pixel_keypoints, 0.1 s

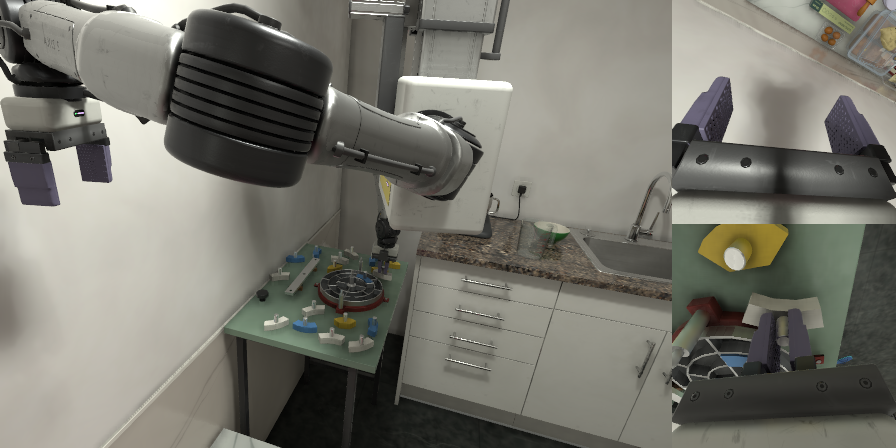R 185 175 1490, -6 93 36, 96 15 -24, 13. L -335 -52 480, -6 93 36, -3 36 -93, 94. Base. Camera 1572, 6 -93 -36

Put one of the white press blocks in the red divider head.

R547511475542554474547555477 L215287500 B500500500
